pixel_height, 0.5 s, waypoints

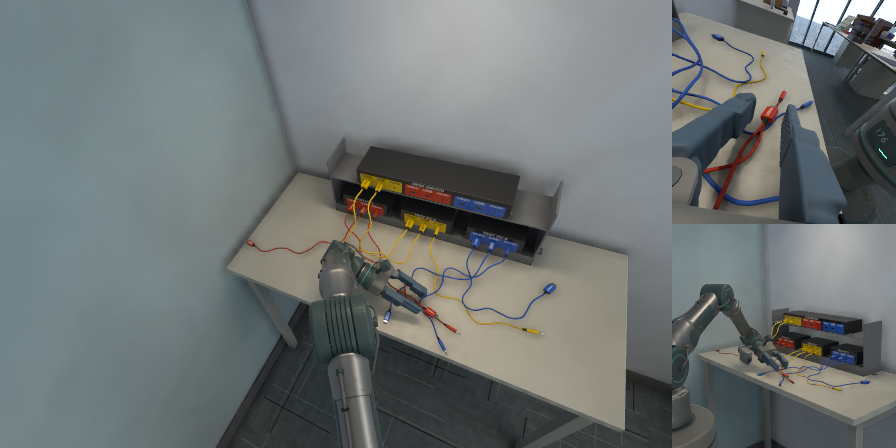R 96 900 432, 81 35 -48, -51 0 -86, 36. Base. Camera 945, -10 77 63, 99 13 0

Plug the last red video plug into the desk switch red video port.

R426312024500497500500 B500500500
